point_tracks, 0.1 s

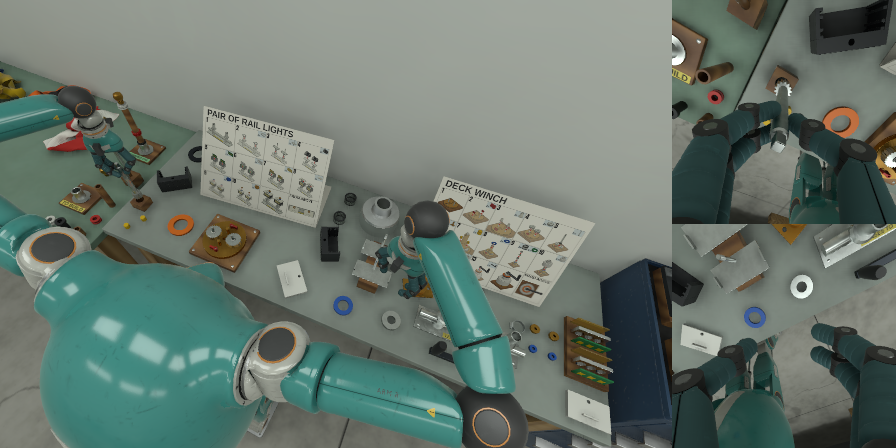R 135 124 767, -8 55 83, 68 64 -35, 48, tips 0 -33 145, 12 32 147, -12 32 147. L -629 -158 986, -8 55 83, 99 -3 12, 4, tips 0 11 145, 12 -11 146, -12 -10 146. Base. Camera 954, 9 -55 -83
0: (408.0, 252.4, 0.667)
1: (383.2, 267.0, 0.779)
2: (405.3, 287.8, 0.755)
3: (0.000, -0.033, 0.145)
4: (0.012, 0.032, 0.147)
5: (-0.012, 0.032, 0.147)
10: (100.7, 138.2, 0.886)
11: (125.4, 169.2, 0.987)
12: (116.6, 169.3, 0.984)
13: (0.000, 0.011, 0.145)
14: (0.012, -0.011, 0.146)
15: (-0.012, -0.010, 0.146)
base: (0.000, 0.000, 0.000)

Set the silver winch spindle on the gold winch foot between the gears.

0: (408.1, 252.5, 0.667)
1: (383.1, 267.0, 0.779)
2: (405.4, 288.0, 0.755)
3: (0.000, -0.033, 0.146)
10: (108.5, 138.9, 0.875)
11: (131.9, 170.2, 0.976)
12: (124.5, 170.3, 0.973)
13: (0.000, 0.003, 0.142)
14: (0.012, -0.005, 0.144)
15: (-0.012, -0.004, 0.144)
